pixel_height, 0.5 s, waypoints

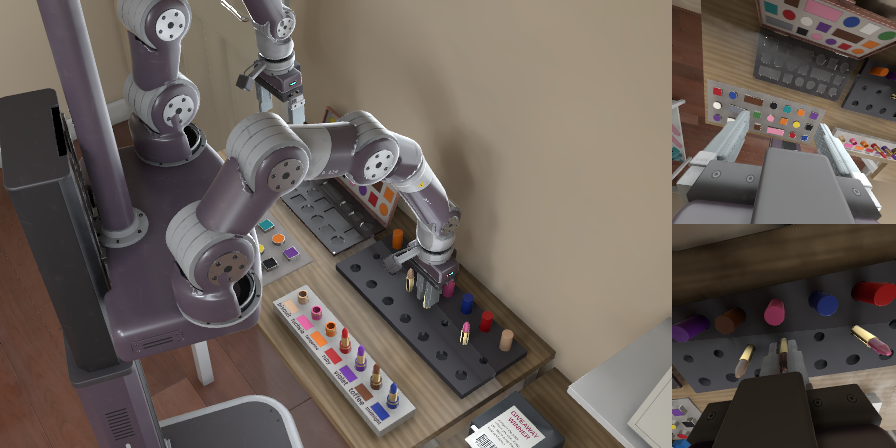R 171 1213 1012, -1 100 0, 58 0 -81, 13. L -118 1007 1310, 1 100 0, 64 0 -77, 94. Base. Camera 1260, 0 71 71, 100 1 0

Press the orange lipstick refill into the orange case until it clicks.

R408285087500500500487 L280116254500500500500 B500500500
